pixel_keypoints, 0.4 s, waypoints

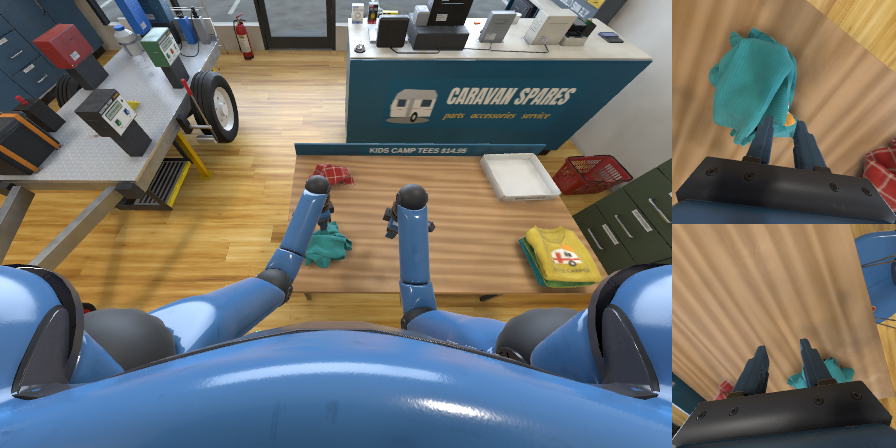R 196 17 790, 0 38 93, -34 87 -36, 45. L -55 -1 883, 0 50 87, -34 -81 47, 30. Base. Head 0 60. Camera 870, 0 -50 -87

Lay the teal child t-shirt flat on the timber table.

R563485500 L484484554 E501500
